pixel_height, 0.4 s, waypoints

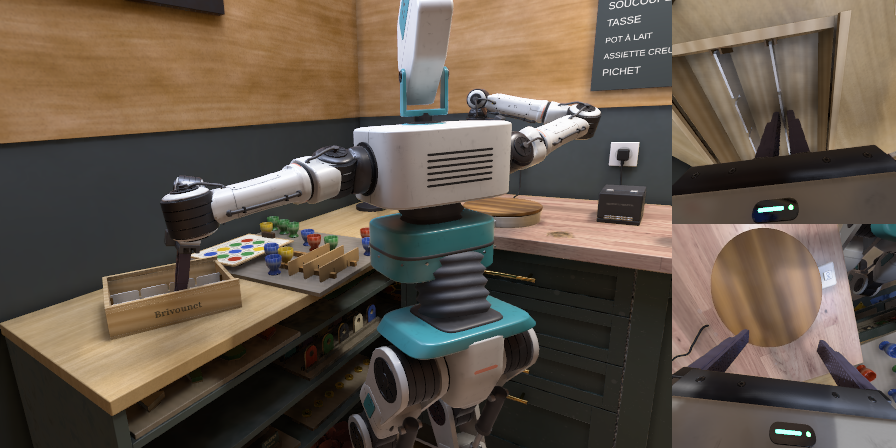R 449 244 1442, 0 100 0, -92 0 -39, 128. L -404 416 1011, -18 98 -9, 47 0 -88, 14. Base. Camera 457, -1 25 97, 100 5 0

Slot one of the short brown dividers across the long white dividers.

L182268102500499499512 B500500500
